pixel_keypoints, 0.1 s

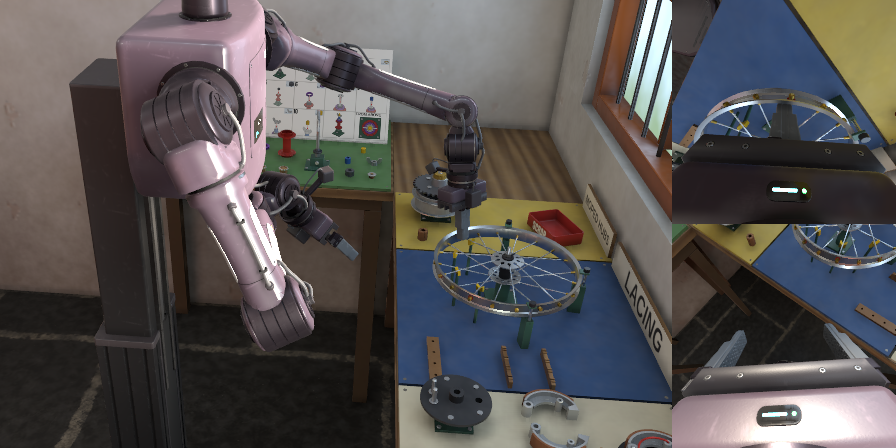R -7 35 1503, 49 46 74, 62 41 -67, 110. L 291 23 1686, 7 93 37, 80 -27 53, 0. Base. Camera 952, 4 -87 -50

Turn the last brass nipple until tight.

R466483500 L622439496627510497619515495 B500500500
